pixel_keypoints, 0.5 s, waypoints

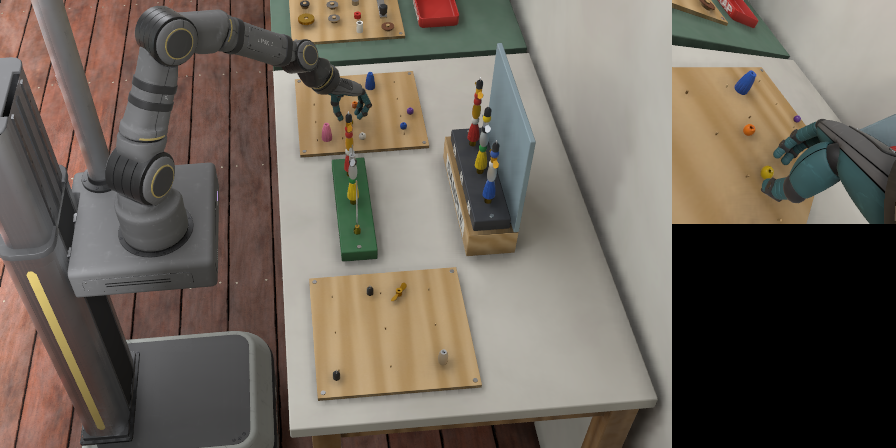R 29 -240 1910, 3 67 74, 97 -20 15, 27, tips 13 20 105, 20 58 106, 6 60 106. Base. Camera 1286, -3 -67 -74

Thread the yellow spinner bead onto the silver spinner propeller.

R511279507507345507519342506t500511500i500488500m500489499 B500500500
